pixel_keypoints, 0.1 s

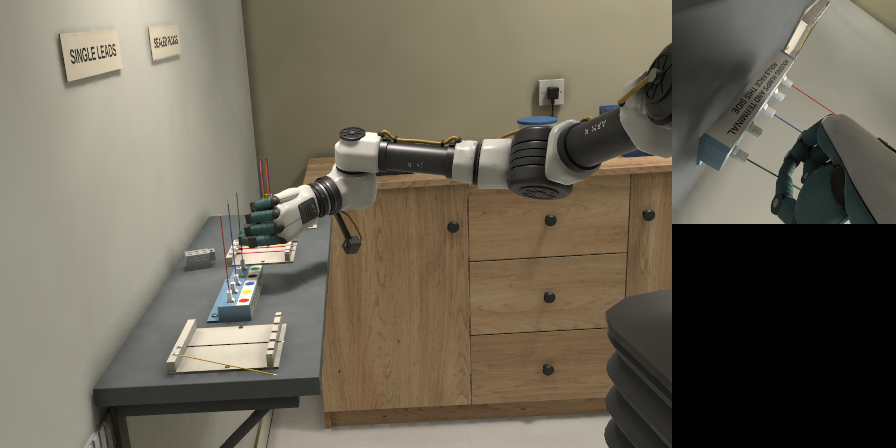R -160 19 1175, -97 20 12, -5 33 -94, 0, tips 17 41 107, 19 52 108, 7 45 62, -10 42 56, -22 42 51. Base. Camera 1267, -7 -96 -28

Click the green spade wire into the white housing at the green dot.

R474493500404512500401518500t500496500i499504500m500500500r500500500l500500500 B500500500
